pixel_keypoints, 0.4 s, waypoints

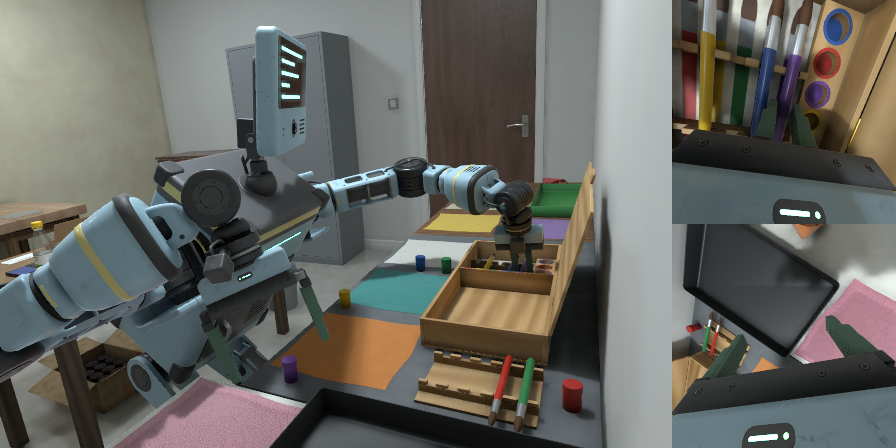R -73 161 584, 38 92 9, -90 39 -17, 110. L 488 117 1199, 29 86 43, 87 -5 -49, 20. Base. Camera 495, -9 -96 -25

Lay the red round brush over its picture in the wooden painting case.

L679495495695553494675554497 B500500500
